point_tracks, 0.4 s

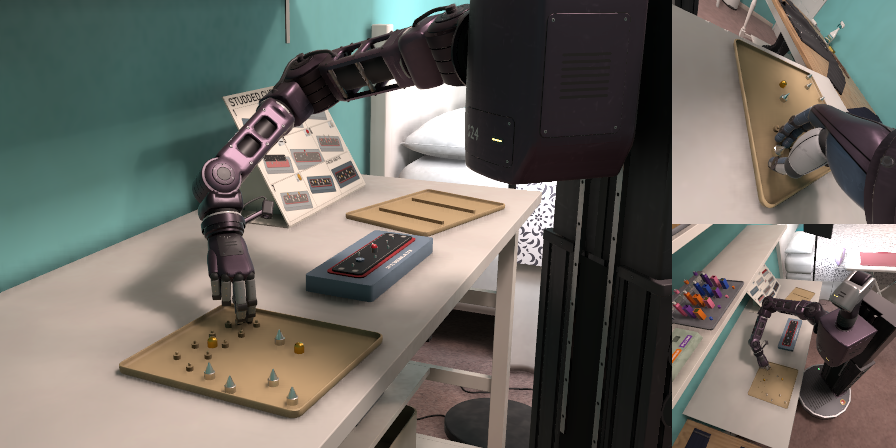R -140 131 1213, 0 96 28, 31 27 -91, 20, tips 13 23 105, 20 56 106, 5 56 105, -8 34 55, -18 32 50. Base. Camera 475, 0 -96 -27
0: (238.0, 234.0, 1.180)
1: (237.8, 306.5, 1.232)
2: (243.4, 316.5, 1.195)
3: (0.013, 0.023, 0.105)
4: (0.020, 0.056, 0.106)
5: (0.005, 0.056, 0.105)
6: (-0.008, 0.034, 0.055)
7: (-0.018, 0.032, 0.050)
base: (0.000, 0.000, 0.000)

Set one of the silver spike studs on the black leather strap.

0: (238.3, 234.4, 1.179)
1: (238.8, 308.3, 1.226)
2: (242.8, 315.3, 1.200)
3: (0.013, 0.029, 0.105)
4: (0.020, 0.050, 0.106)
5: (0.005, 0.051, 0.105)
7: (-0.018, 0.033, 0.050)
